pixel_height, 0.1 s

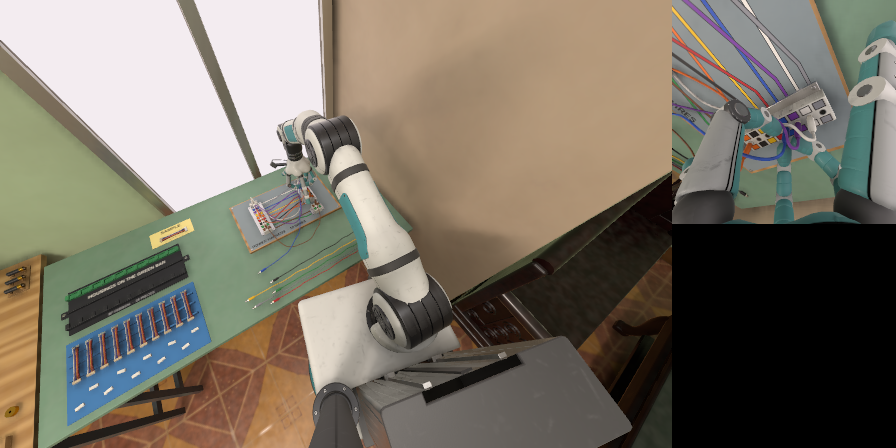R -142 782 677, 8 99 -11, 82 0 57, 18, tips 0 -17 133, 112 -36 130, 10 13 133, -10 14 133, -113 -37 129. Base. Camera 832, 0 85 52, 100 0 0

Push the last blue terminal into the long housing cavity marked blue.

R301180083505499504499t500501500i500500500m500500500r500500500l501500500 B500500500
